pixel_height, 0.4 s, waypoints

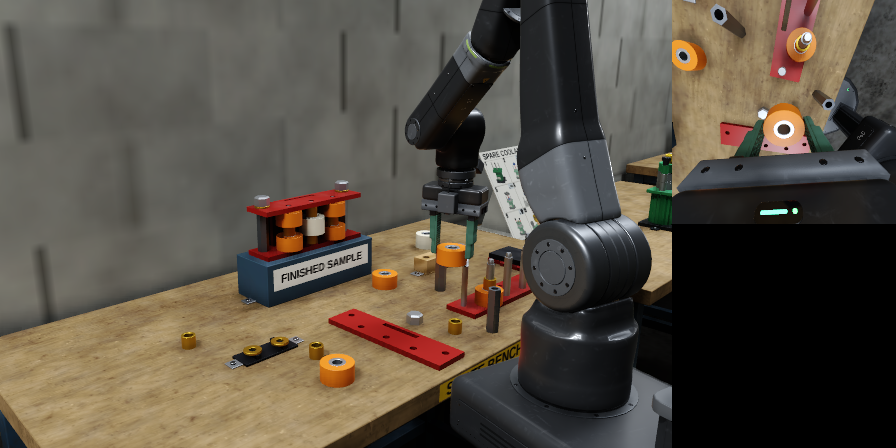R 214 355 1113, 0 100 0, 86 0 -51, 55. Base. Camera 504, 0 26 96, 100 1 0

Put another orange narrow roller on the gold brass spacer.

R492233155500500499490
